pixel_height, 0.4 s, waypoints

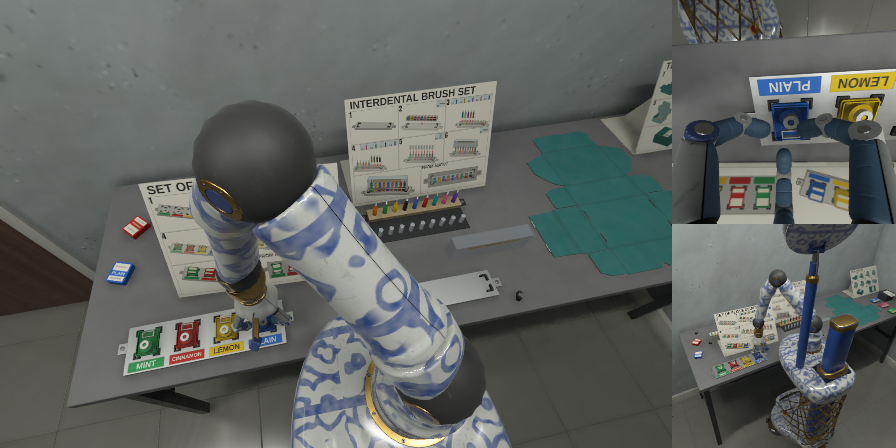R -163 755 244, 0 100 1, -93 -1 37, 33, tips 0 -25 132, 21 12 133, -21 12 133. Base. Head -10 57. Camera 799, 0 83 55, 100 0 0

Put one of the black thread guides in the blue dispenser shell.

R302281079500549501499t500500500i500500500m500500500 B500500500
